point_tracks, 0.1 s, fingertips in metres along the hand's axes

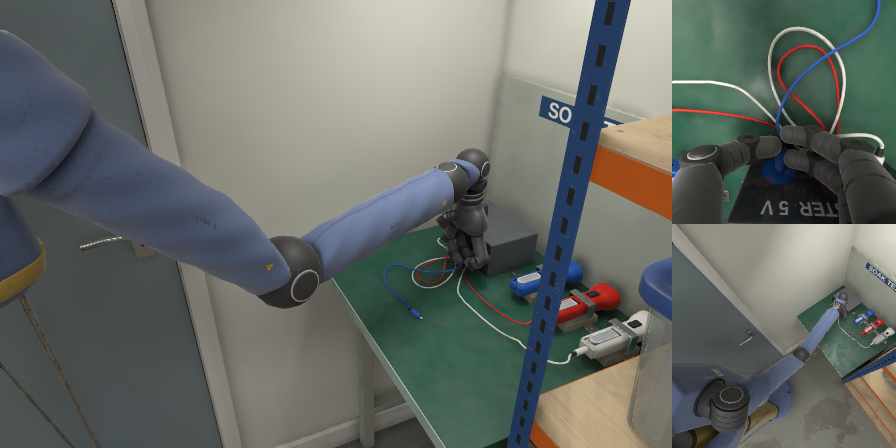R 323 95 1236, 9 85 52, -35 -46 82, 0, tips 0 -15 159, 15 5 161, -15 11 160. Base. Camera 748, -5 -86 -50
0: (467.2, 220.0, 1.174)
1: (467.0, 263.4, 1.227)
2: (462.4, 259.2, 1.244)
3 thumb: (0.000, -0.015, 0.159)
4 index: (0.015, 0.005, 0.161)
5 middle: (-0.015, 0.011, 0.160)
base: (0.000, 0.000, 0.000)

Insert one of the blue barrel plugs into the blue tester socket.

0: (470.5, 219.0, 1.175)
1: (470.2, 262.3, 1.229)
2: (465.6, 258.1, 1.245)
3 thumb: (0.000, -0.010, 0.157)
4 index: (0.015, 0.001, 0.159)
5 middle: (-0.015, 0.008, 0.159)
